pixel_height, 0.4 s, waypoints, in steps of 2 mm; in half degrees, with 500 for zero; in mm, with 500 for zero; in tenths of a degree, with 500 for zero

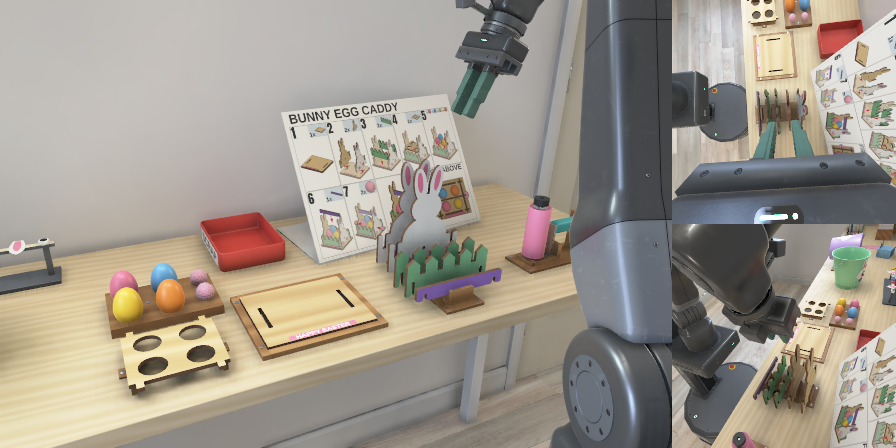R 215 184 904, -40 90 -19, -42 0 91, 22. Base. Camera 1269, 0 40 92, 100 -1 0

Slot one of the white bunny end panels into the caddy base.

R457142513501499500500 B500500500
